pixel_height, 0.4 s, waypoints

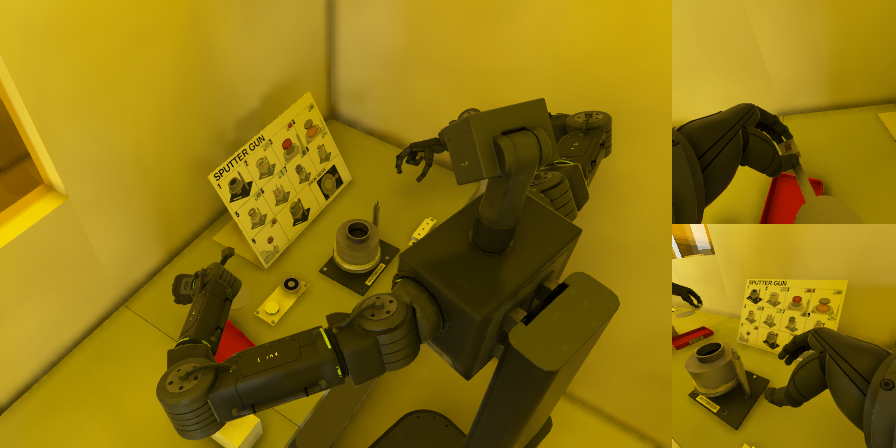R 195 1059 1119, -39 72 -57, -88 -10 46, 42, tips 13 12 104, 20 67 105, 5 67 105, -8 34 56, -18 33 50. L -312 1088 770, 5 91 41, 99 1 -16, 17, tips 14 -25 104, 20 -54 105, 5 -54 104, -8 -36 47, -18 -35 43. Base. Camera 1249, 0 75 66, 100 0 0

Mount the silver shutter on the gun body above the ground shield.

R409173190500500500499t500500500i500500500m500499500r500500501l500500500 L243269199500558500486t502481493i499509497m500509496r500500500l500500500 B500500500
